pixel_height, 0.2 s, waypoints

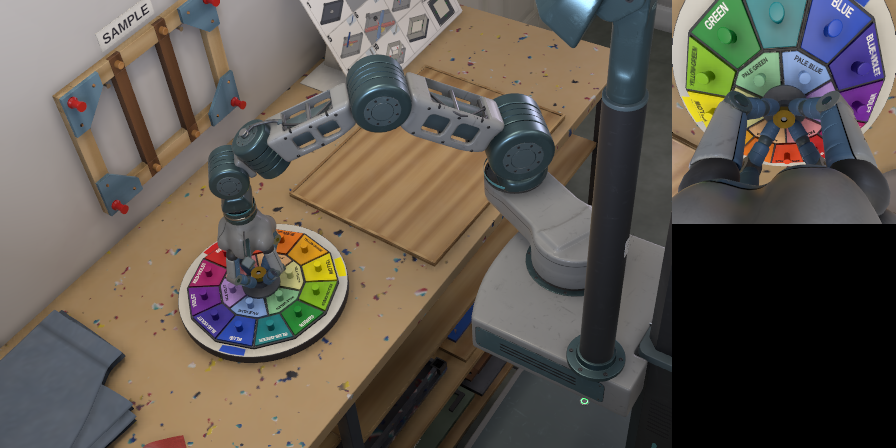R -322 1327 1170, 0 100 0, -81 0 59, 24, tips 0 -22 157, 22 0 157, 0 22 156, -21 0 156. Base. Camera 1388, -9 72 69, 99 13 0

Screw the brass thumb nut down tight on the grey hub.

R257271062500556500485t500510496i483500491m500485492r516500492 B500500500
